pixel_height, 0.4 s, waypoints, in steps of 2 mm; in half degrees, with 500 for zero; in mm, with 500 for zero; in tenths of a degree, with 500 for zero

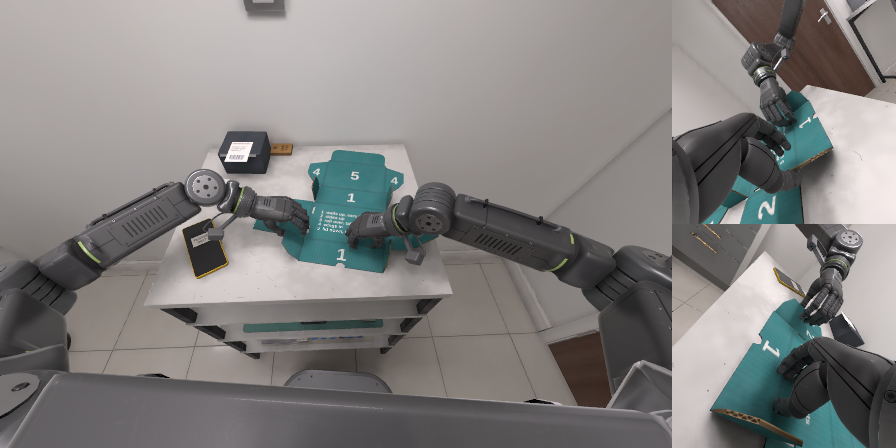R 66 492 295, -1 100 7, -95 -3 29, 28, tips 4 19 104, 18 59 105, 3 60 105, -10 59 102, -23 62 92. L -95 468 316, 34 94 0, -94 34 -1, 29, tips 13 -18 105, 18 -60 105, 3 -60 105, -10 -60 102, -23 -62 92. Base. Camera 1357, 0 81 59, 100 0 0

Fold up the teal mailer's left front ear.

R364248426499500498501t511499501i499498501m500500500r500500500l499499501 L320234446500500500498t500499500i500500500m500500500l500500500 B500500500
